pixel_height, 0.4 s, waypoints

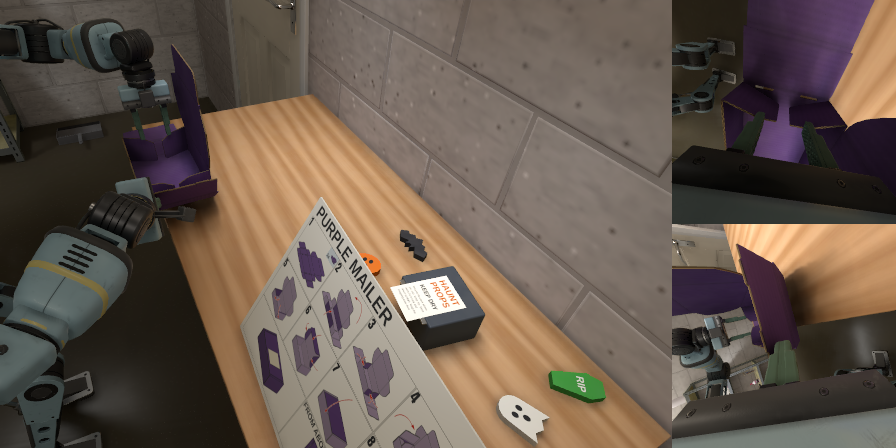R -332 566 662, -14 54 83, 22 83 -51, 0. L -435 594 980, 8 98 -16, 88 0 47, 53. Base. Camera 677, 4 67 74, 100 -6 0

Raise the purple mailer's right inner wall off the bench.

R167223073501501504501 L155134073500500501501 B500500500
